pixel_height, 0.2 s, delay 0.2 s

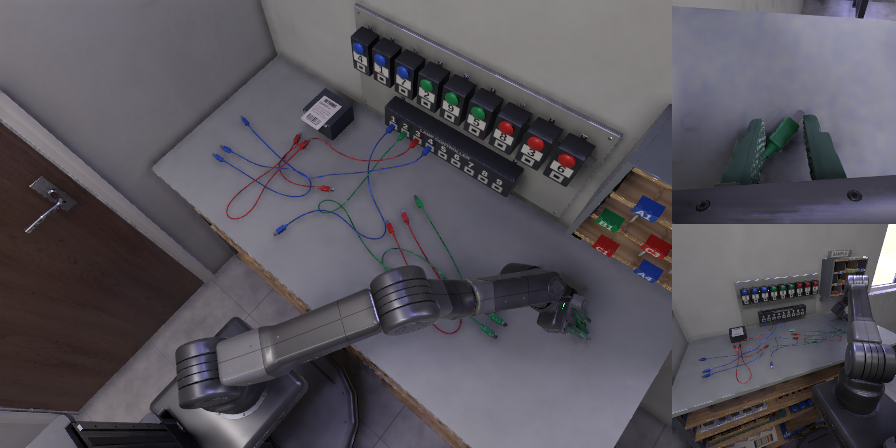R 467 1115 225, 72 59 -35, -44 0 -90, 30. Base. Camera 1145, -11 90 43, 99 12 0

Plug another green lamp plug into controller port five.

R584319067495483496500 B500500500
